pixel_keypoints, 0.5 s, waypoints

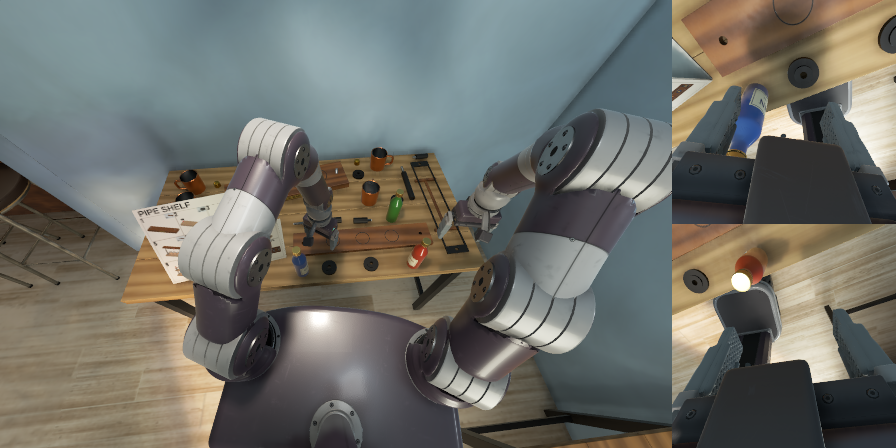R 351 29 697, 0 54 84, 100 8 -5, 94. L -49 51 825, -1 54 84, 87 42 -26, 83. Base. Camera 886, 0 -54 -84

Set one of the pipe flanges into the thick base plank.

R642476500 L542518564548555554527532560
